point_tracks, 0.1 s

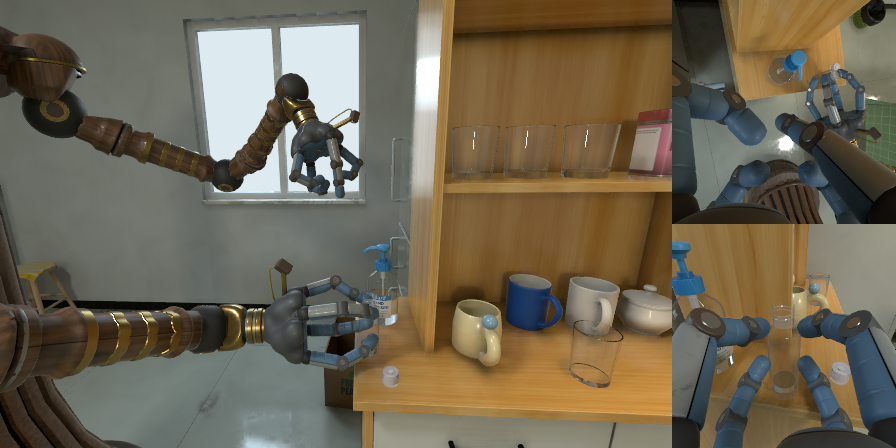R 54 173 580, 99 -3 10, 8 85 -52, 50, tips 0 -34 178, 34 0 179, 1 35 179, -35 -1 179. L 6 -76 740, 41 90 -18, 46 -37 -81, 15, tips 0 0 179, 34 0 132, 0 -34 132, -34 0 132. Camera 372, -2 -97 -23
0: (298.3, 322.1, 0.568)
1: (362.5, 299.5, 0.598)
2: (367.2, 338.1, 0.562)
3: (0.000, -0.034, 0.178)
4: (0.034, 0.000, 0.179)
5: (0.001, 0.035, 0.179)
6: (-0.035, -0.001, 0.179)
10: (317.1, 146.1, 0.761)
11: (341.2, 186.9, 0.726)
12: (334.2, 193.7, 0.754)
13: (0.000, 0.000, 0.179)
14: (0.034, 0.000, 0.132)
15: (0.000, -0.034, 0.132)
16: (-0.034, 0.000, 0.132)

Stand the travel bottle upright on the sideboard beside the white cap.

0: (298.3, 322.3, 0.569)
1: (362.4, 299.6, 0.598)
2: (367.2, 338.4, 0.562)
3: (0.000, -0.035, 0.178)
4: (0.035, 0.000, 0.179)
5: (0.001, 0.036, 0.179)
6: (-0.036, -0.001, 0.179)
10: (317.1, 146.2, 0.761)
11: (341.2, 186.9, 0.726)
12: (334.3, 193.7, 0.753)
15: (0.000, -0.035, 0.133)
16: (-0.035, 0.000, 0.132)
